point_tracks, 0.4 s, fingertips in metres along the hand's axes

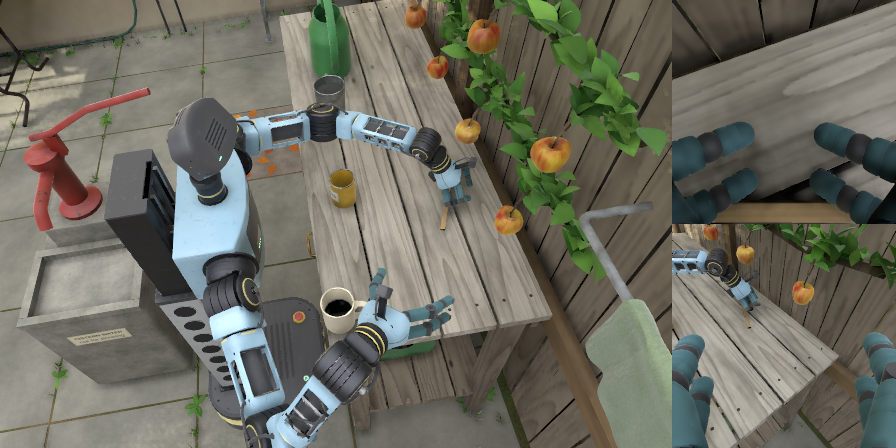R 134 127 877, 57 -39 72, 82 31 -48, 112, tips 19 -66 131, 19 66 131, -19 66 131, -19 -66 131. L 367 -80 1398, 62 57 54, -24 79 -56, 35, tips 19 26 110, 19 -26 110, -19 -26 110, -19 26 110. Camera 1124, -8 -59 -80
0: (376.1, 331.7, 0.790)
1: (378.5, 280.9, 0.909)
2: (444.9, 309.2, 0.846)
3 thumb: (0.019, -0.066, 0.131)
4 index: (0.019, 0.066, 0.131)
5 middle: (-0.019, 0.066, 0.131)
6 ring: (-0.019, -0.066, 0.131)
10: (443.5, 168.2, 1.333)
11: (463.7, 202.4, 1.383)
12: (465.4, 187.5, 1.414)
13 thumb: (0.019, 0.026, 0.110)
14 index: (0.019, -0.026, 0.110)
15 middle: (-0.019, -0.026, 0.110)
16 ring: (-0.019, 0.026, 0.110)

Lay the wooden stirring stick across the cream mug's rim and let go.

10: (442.2, 172.6, 1.345)
11: (461.8, 206.5, 1.395)
12: (463.8, 191.7, 1.426)
